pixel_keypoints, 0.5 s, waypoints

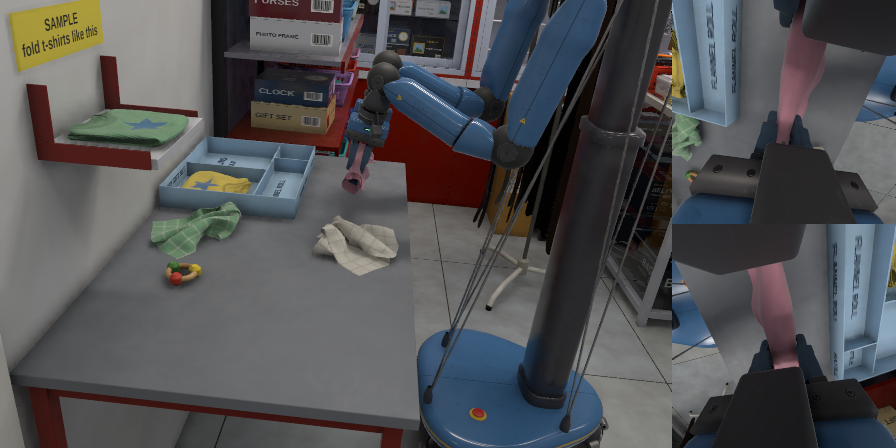R 66 -197 1566, -28 89 36, -96 -29 -4, 35. L 49 -144 1458, -26 82 51, 96 28 4, 21. Base. Camera 1443, 7 -90 -43

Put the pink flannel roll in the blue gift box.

R538322500533391500516384500 L533345500525414500512408500 B505500500
